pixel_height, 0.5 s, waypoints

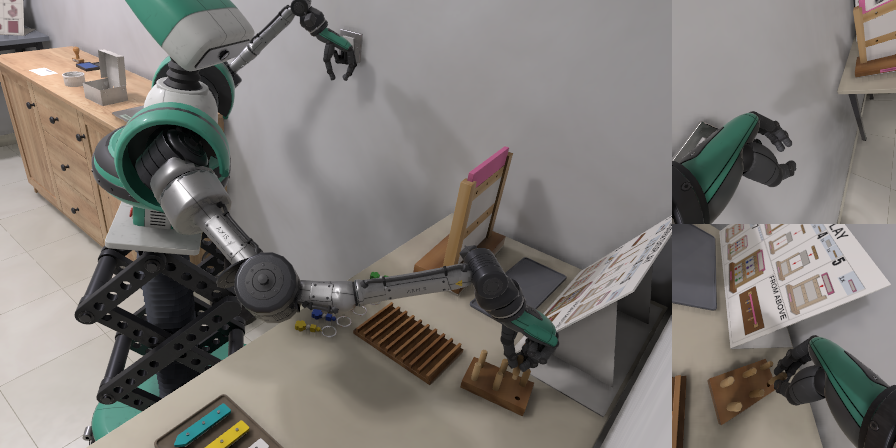R 361 643 633, 2 100 -8, 99 -1 13, 2, tips 15 37 124, 24 56 126, 6 52 125, -10 42 57, -22 41 51. L 36 407 1512, 7 100 -1, -99 6 -9, 21, tips 15 -29 124, 24 -65 125, 7 -65 125, -10 -40 66, -22 -39 59. Base. Camera 738, 3 52 85, 100 -6 0

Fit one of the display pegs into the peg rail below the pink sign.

R492279207460458491498t501513495i498490496m500496498r499501499l500500500 L338074331500500500499t500500500i500500500m500500500r500500500l500500500 B500500500
